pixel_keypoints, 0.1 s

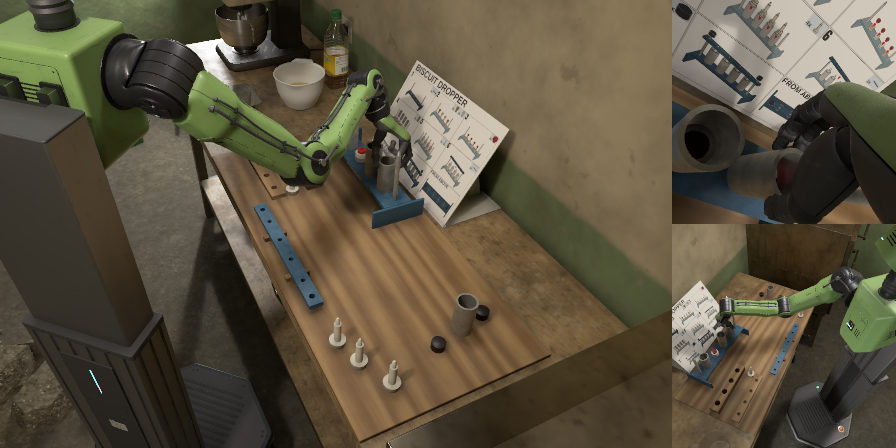R 131 -158 1415, -17 88 43, 96 4 29, 40, tips 11 20 124, 25 74 125, 6 76 125, -10 43 56. Base. Camera 969, 0 -75 -66

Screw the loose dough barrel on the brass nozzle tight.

R564344492546407503555410493t514524493i497491498m500489497r500501500 B500500500
